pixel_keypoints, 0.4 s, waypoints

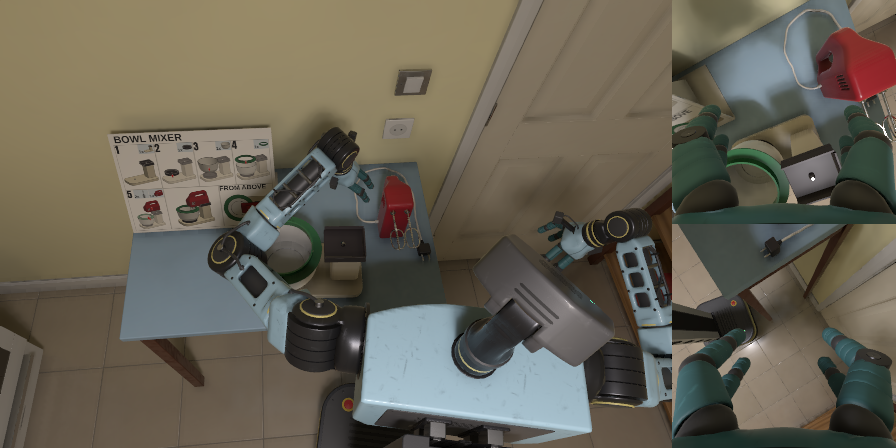R 513 62 1174, -41 27 87, 45 -77 45, 79, tips 18 -48 131, 19 48 131, -19 48 131, -19 -48 131. L 14 -103 1192, 4 24 97, 93 34 -13, 112, tips 19 70 129, 19 -73 127, -19 -72 128, -19 72 127. Base. Camera 1244, 4 -49 -87

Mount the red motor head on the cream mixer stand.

R746518500700562499709511502t500500500i500500500m500500500r500500500 L552399521570434523523431508t500493503i500512504m500511503r500491504 B500500500
